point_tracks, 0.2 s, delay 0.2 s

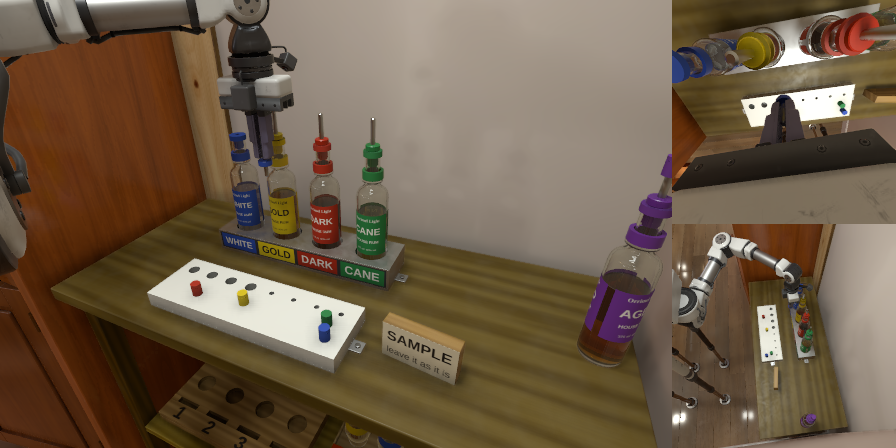R -125 -126 667, 4 87 48, 93 14 -33, 7. Base. Camera 457, -4 -88 -48
0: (252.5, 75.9, 0.609)
1: (255.8, 149.0, 0.672)
2: (269.3, 150.2, 0.663)
base: (0.000, 0.000, 0.000)

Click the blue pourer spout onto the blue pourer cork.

0: (226.6, 37.9, 0.647)
1: (233.5, 110.5, 0.709)
2: (242.8, 111.0, 0.703)
